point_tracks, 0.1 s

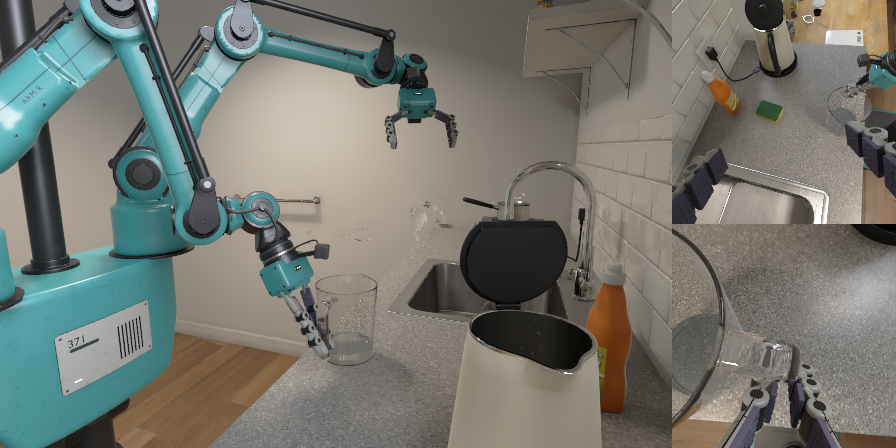R -26 209 718, 45 89 -4, -48 20 -86, 9. L 191 -171 889, 1 84 -54, -100 2 1, 116. Camera 398, -2 -98 -18
0: (290.4, 280.2, 0.723)
1: (324.6, 338.0, 0.730)
2: (316.2, 345.4, 0.705)
10: (416.2, 106.6, 0.954)
11: (391.5, 144.9, 0.890)
12: (454.0, 143.7, 0.889)

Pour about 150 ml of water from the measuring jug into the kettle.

0: (290.6, 280.4, 0.724)
1: (327.3, 336.0, 0.738)
2: (313.3, 348.1, 0.697)
10: (416.1, 106.6, 0.954)
11: (391.5, 144.9, 0.890)
12: (453.9, 143.7, 0.889)
